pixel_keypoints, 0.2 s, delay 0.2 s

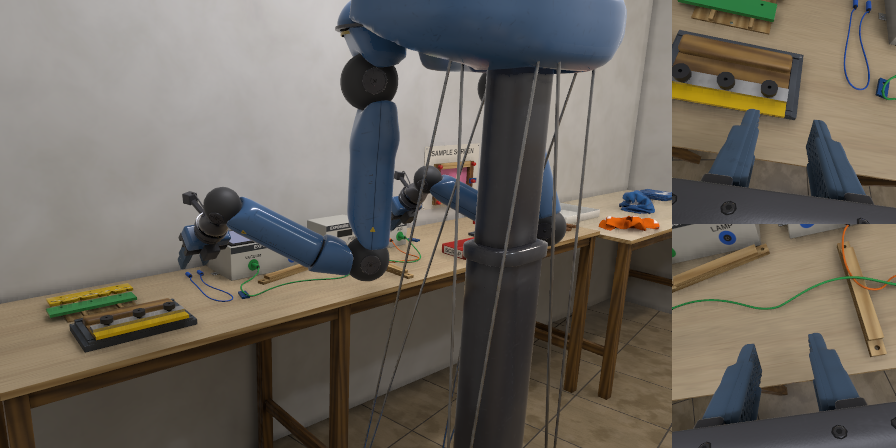R 147 6 1599, -44 56 70, 79 -12 60, 42. L -328 82 1244, -45 53 72, 79 -13 60, 42. Base. Camera 1371, 1 -97 -23

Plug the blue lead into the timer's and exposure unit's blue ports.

R569466499539503499555499499 L370512499369549499344556499 B529560499
